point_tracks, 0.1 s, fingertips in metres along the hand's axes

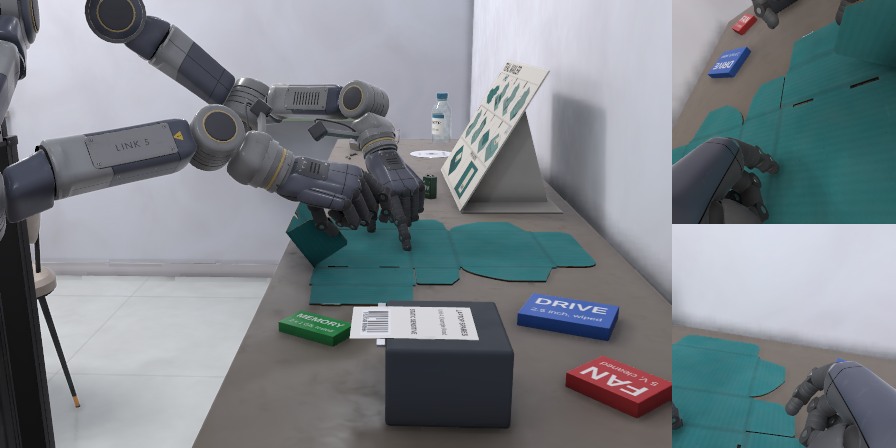R 32 -1 1009, 40 68 61, 91 -21 -36, 42, tips 16 6 122, 15 83 119, 6 43 74, -10 40 66, -22 39 59. L 87 19 1194, 2 97 26, -43 -23 87, 73, tips 16 13 122, 15 -106 123, 6 -43 74, -10 -40 66, -22 -39 60. Base. Camera 342, -1 -97 -26
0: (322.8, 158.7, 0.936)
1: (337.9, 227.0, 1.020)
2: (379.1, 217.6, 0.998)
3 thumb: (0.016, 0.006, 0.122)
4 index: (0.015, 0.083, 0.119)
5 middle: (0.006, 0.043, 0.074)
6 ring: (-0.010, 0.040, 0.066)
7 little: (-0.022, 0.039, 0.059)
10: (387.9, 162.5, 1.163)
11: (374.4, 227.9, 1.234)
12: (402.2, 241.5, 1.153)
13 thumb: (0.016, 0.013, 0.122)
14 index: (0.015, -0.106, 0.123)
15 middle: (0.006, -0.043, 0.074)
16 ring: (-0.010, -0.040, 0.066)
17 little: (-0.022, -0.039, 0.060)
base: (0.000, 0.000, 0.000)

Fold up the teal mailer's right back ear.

0: (341.4, 161.8, 0.935)
1: (353.1, 233.1, 1.013)
2: (387.3, 223.9, 1.002)
3 thumb: (0.017, 0.017, 0.110)
4 index: (0.016, 0.079, 0.114)
7 little: (-0.021, 0.039, 0.059)
10: (387.1, 171.8, 1.166)
11: (374.6, 236.6, 1.233)
12: (397.6, 249.6, 1.165)
13 thumb: (0.018, 0.008, 0.123)
14 index: (0.017, -0.091, 0.127)
15 middle: (0.006, -0.043, 0.075)
17 little: (-0.021, -0.039, 0.060)
